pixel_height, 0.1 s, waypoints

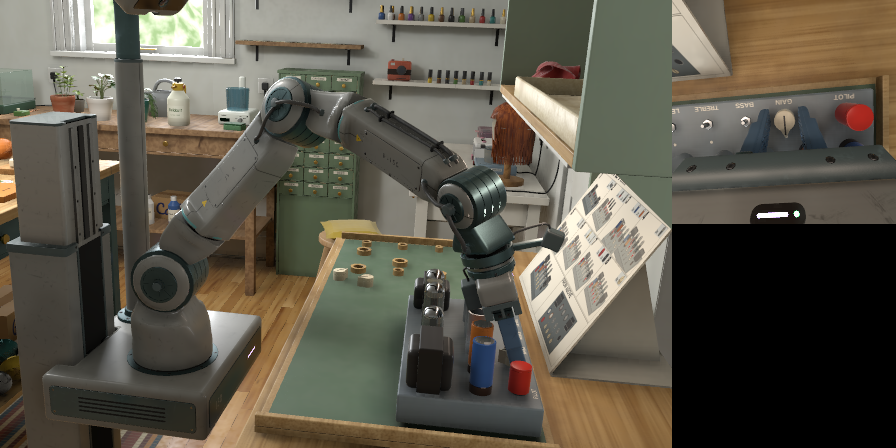R 260 420 873, 34 94 -5, -15 0 -99, 33. Base. Camera 496, 1 28 96, 100 -4 0

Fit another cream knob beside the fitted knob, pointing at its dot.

R515337092500500500500 B500500500
